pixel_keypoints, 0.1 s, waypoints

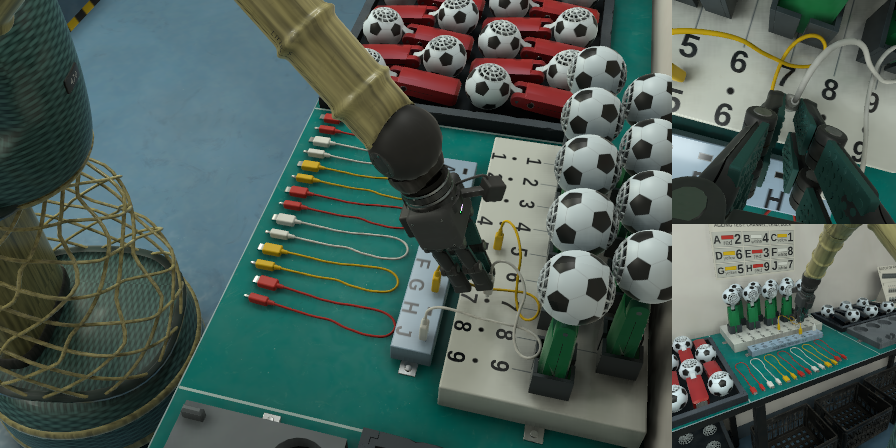R 180 69 1009, 44 70 57, -27 71 -65, 11. Camera 889, -5 -69 -73

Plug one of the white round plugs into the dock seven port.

R602483512635566510633587513
